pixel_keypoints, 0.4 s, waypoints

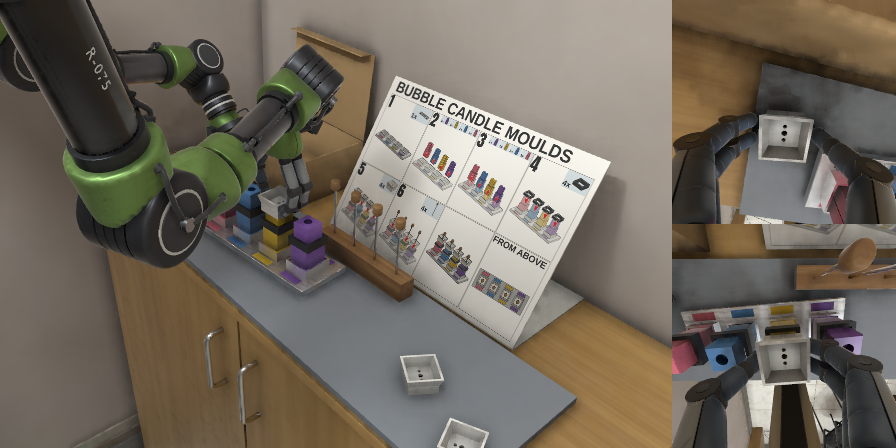R -94 -39 1086, -3 84 54, 71 39 -58, 37, tips 0 -27 145, 12 27 146, -12 27 146. L -208 -79 1312, -2 84 54, 75 37 -55, 58, tips 0 38 146, 12 -37 146, -12 -37 147. Base. Camera 678, 3 -84 -54

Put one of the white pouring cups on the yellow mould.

R441362500430452501455474499t500498500i500501500m500501500 L390356500404447504384431497t500486498i500511499m500511499 B500500500
